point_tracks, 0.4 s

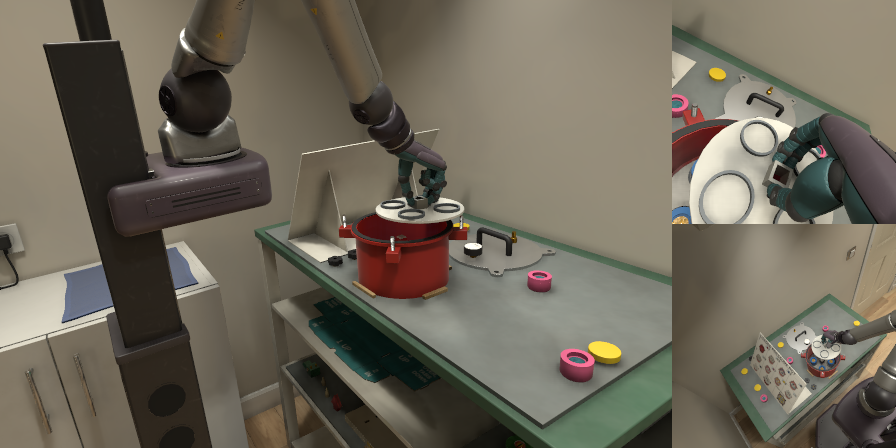R 169 -52 937, 3 90 44, 94 -18 30, 20, tips 15 30 124, 23 64 125, 6 64 125, -10 42 56, -22 41 51. Base. Camera 471, -8 -94 -33
0: (420.9, 139.5, 0.884)
1: (409.5, 198.9, 0.931)
2: (426.7, 195.6, 0.943)
3: (0.015, 0.030, 0.124)
4: (0.023, 0.064, 0.125)
5: (0.006, 0.064, 0.125)
6: (-0.010, 0.042, 0.056)
7: (-0.022, 0.041, 0.051)
base: (0.000, 0.000, 0.000)

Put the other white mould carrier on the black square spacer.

0: (402.8, 155.0, 0.919)
1: (395.4, 211.2, 0.967)
2: (404.9, 208.5, 0.978)
3: (0.017, 0.051, 0.117)
4: (0.022, 0.053, 0.122)
5: (0.006, 0.053, 0.121)
7: (-0.021, 0.041, 0.051)
